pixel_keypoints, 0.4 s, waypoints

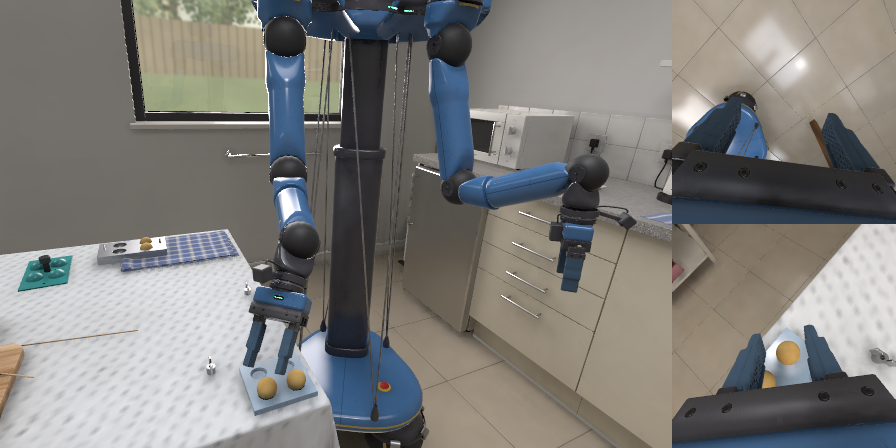R -118 235 656, -22 91 -36, -96 -14 24, 46. L 496 113 837, -2 96 27, -42 24 -88, 94. Base. Camera 526, 5 -94 -34

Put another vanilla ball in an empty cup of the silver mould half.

R448632519 L738497500 B500500500
